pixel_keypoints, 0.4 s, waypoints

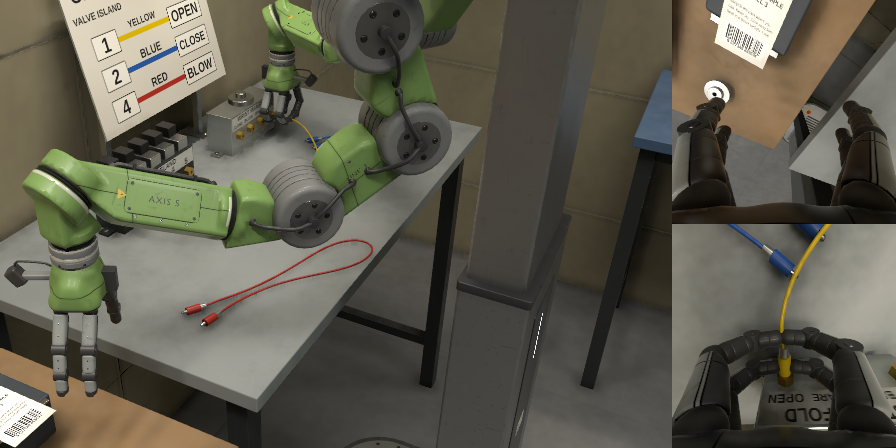R -128 -245 1934, -3 86 51, -46 45 -77, 0, tips 18 -7 129, 18 3 129, -18 12 129, -18 -11 129. L -336 171 1099, -3 85 52, -2 -52 85, 126, tips 18 74 147, 18 -74 147, -18 -74 147, -18 74 147. Base. Camera 836, 3 -85 -52

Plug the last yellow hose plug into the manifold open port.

R445275500447343501443347501t500510493i500483488m500481489r500518488 L243577501266635501241738501 B500500501
